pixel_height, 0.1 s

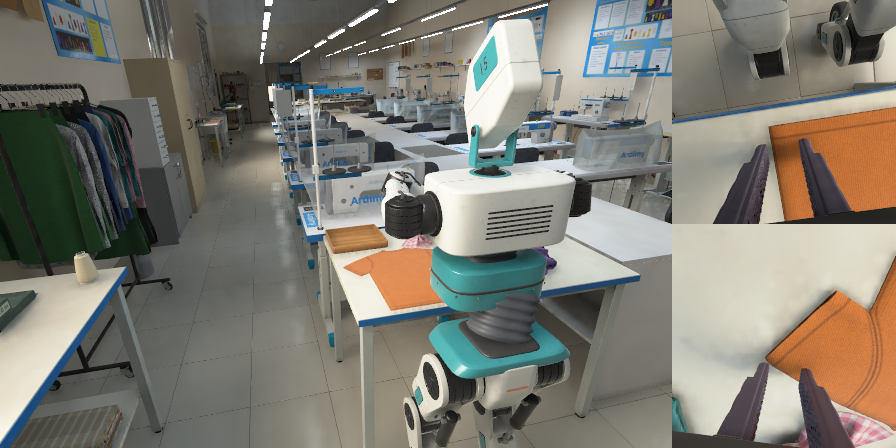R 480 716 1454, -9 90 43, -98 0 -19, 35. L 459 719 1130, 0 100 -1, -98 0 -19, 35. Base. Camera 743, -2 37 93, 100 5 0

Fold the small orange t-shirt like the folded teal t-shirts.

R452246027 L472286023500500500500 B500500500
